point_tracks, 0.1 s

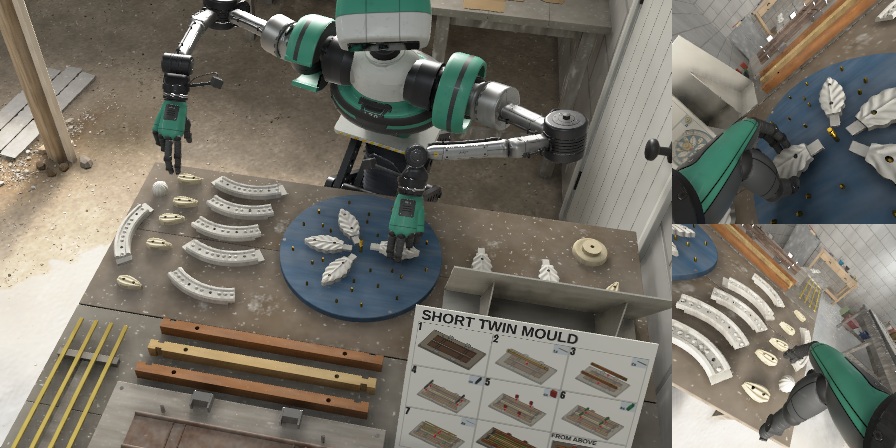R -388 -176 1813, -1 68 73, -17 72 -67, 96, tips 15 -12 123, 23 106 124, 6 106 125, -10 40 66, -21 39 60. L 140 54 1666, -1 68 73, 19 -72 67, 42, tips 15 -17 124, 24 -74 125, 6 -74 125, -10 -42 56, -22 -42 51. Base. Camera 1309, 1 -68 -73
0: (173.6, 115.3, 1.725)
1: (187.9, 138.2, 1.852)
2: (173.5, 168.4, 1.774)
3: (0.015, -0.012, 0.123)
4: (0.023, 0.106, 0.124)
5: (0.006, 0.106, 0.125)
6: (-0.010, 0.040, 0.066)
7: (-0.021, 0.039, 0.060)
10: (399.4, 210.2, 1.578)
11: (397.4, 236.4, 1.687)
12: (393.7, 256.3, 1.645)
13: (0.015, -0.017, 0.124)
14: (0.024, -0.074, 0.125)
15: (0.006, -0.074, 0.125)
16: (-0.010, -0.042, 0.056)
17: (-0.022, -0.042, 0.051)
base: (0.000, 0.000, 0.000)

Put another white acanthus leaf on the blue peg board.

5: (0.005, 0.106, 0.125)
7: (-0.020, 0.038, 0.060)
10: (399.2, 213.6, 1.585)
11: (396.8, 242.1, 1.689)
12: (394.0, 257.1, 1.657)
13: (0.016, -0.035, 0.121)
14: (0.023, -0.065, 0.123)
15: (0.006, -0.066, 0.123)
17: (-0.021, -0.041, 0.052)
